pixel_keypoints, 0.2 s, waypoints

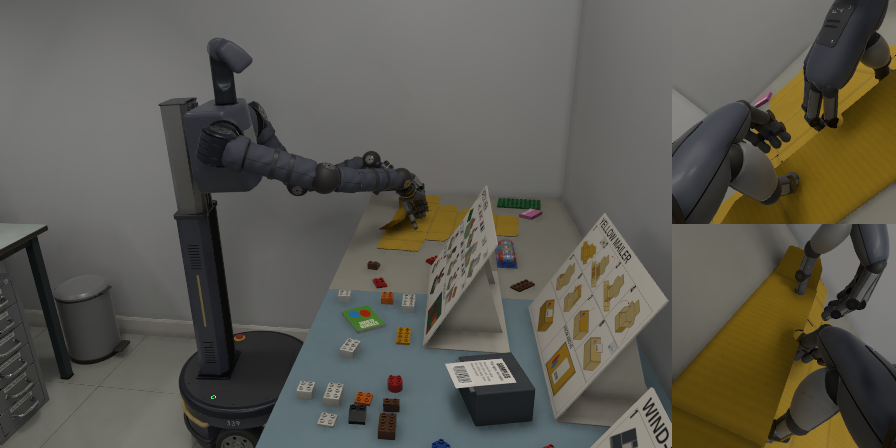R 287 -11 1993, 29 91 30, 26 -37 89, 90, tips 7 -6 123, 15 101 125, 2 96 125, -12 99 122, -28 99 105. L 290 -92 2088, 40 90 16, -79 25 56, 37, tips 11 -23 124, 21 -75 125, 4 -75 125, -12 -76 122, -28 -78 109. Base. Camera 726, -5 -93 -36

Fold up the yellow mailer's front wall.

R570459504575513507578499501t508506502i506499501m502501501r500500500l500500500 L560417500567462497577457500t507489498i500500500m500499500r500499500l500500500 B500500499
